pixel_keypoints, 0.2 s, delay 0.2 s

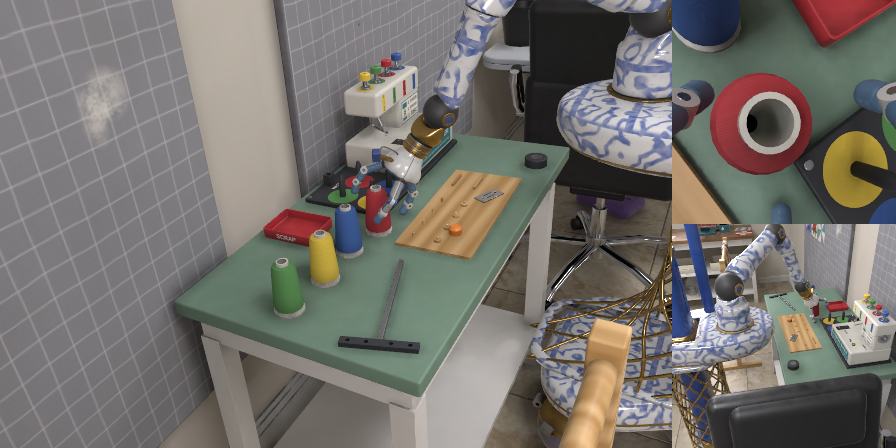R 92 -42 1418, -50 77 40, -1 -47 88, 120, tips 0 -61 147, 53 30 146, -72 39 140. Base. Camera 1470, -10 -86 -50

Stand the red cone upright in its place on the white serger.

R558398487543490495537449490t500499500i500500500m513494506 B500500500
